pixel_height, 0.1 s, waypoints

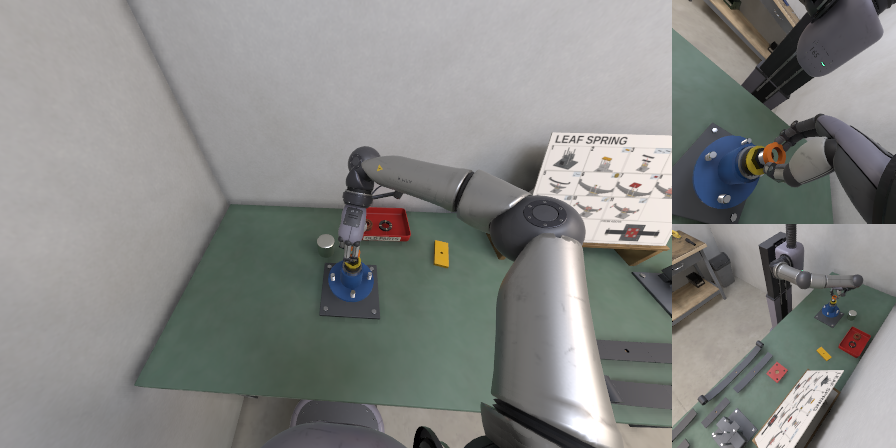R 42 442 303, 0 100 0, -31 0 -95, 25, tips 12 21 104, 20 58 105, 6 58 105, -8 36 46. Base. Head 4 49. Camera 646, 0 75 66, 100 0 0

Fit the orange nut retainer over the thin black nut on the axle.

R352253190500499500485t501509498i499496499m500495498r500499501 E501500
